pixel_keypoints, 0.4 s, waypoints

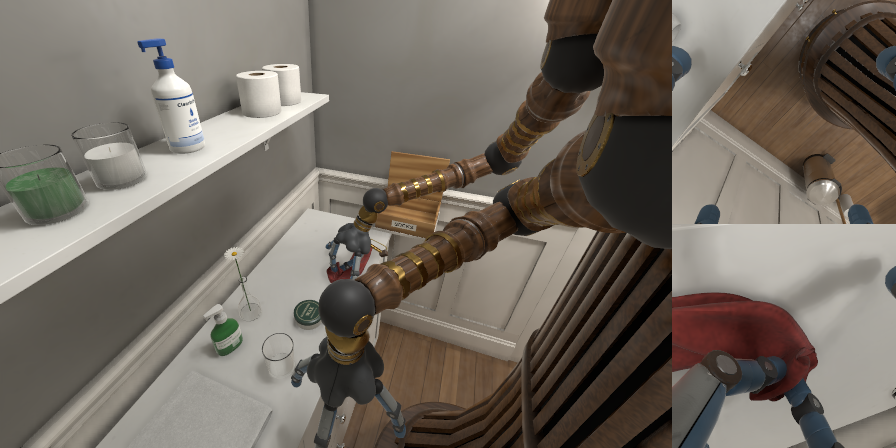R 9 156 1117, -41 81 41, -86 -20 -47, 1, tips 0 -11 177, 116 0 177, 0 10 180, -125 0 173. L 18 352 621, 1 82 57, 42 -52 74, 195, tips 0 110 179, 110 0 179, 0 -110 179, -110 0 179. Base. Camera 789, -1 -82 -58

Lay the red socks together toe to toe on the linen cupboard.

R512523493509564506494563492t500482502i527500483m500520499r480500484 L509715500527697500483851500 B500500500
